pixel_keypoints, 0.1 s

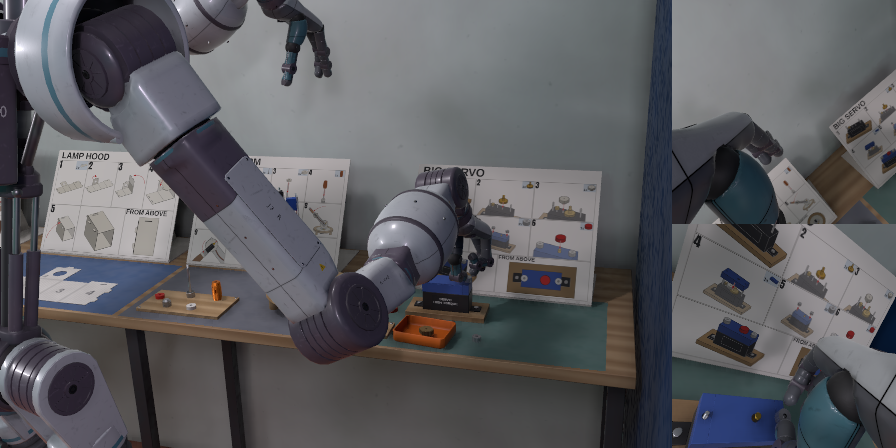R 284 117 1621, 5 96 28, 72 -23 66, 9, tips 24 37 133, 26 79 135, 9 54 92. L -63 -320 1624, 5 95 31, -52 29 -80, 119, tips 21 14 152, 30 -130 154, 6 -130 154. Base. Camera 704, -5 -95 -31

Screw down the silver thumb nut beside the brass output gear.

R632500499630583499634577503t500500500i500500500m500500500 L466188500451281500487269500 B500500500
